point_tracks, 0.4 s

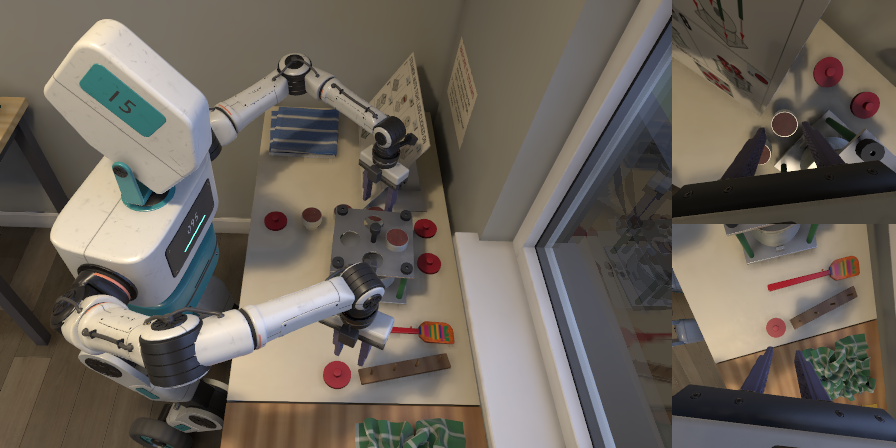R 30 261 1047, -5 62 78, 91 35 -23, 40. L 114 -57 1431, -5 62 78, 71 57 -41, 67. Base. Camera 1172, 5 -62 -78
0: (354.1, 324.6, 0.953)
1: (336.2, 346.3, 1.053)
2: (363.3, 358.4, 1.040)
10: (381.6, 172.0, 1.337)
11: (388.1, 211.2, 1.413)
12: (364.8, 193.6, 1.449)
base: (0.000, 0.000, 0.000)

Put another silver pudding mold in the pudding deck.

0: (354.2, 324.3, 0.952)
1: (336.2, 346.0, 1.053)
2: (363.4, 358.2, 1.039)
10: (380.5, 177.4, 1.353)
11: (387.2, 215.8, 1.429)
12: (364.2, 198.4, 1.465)
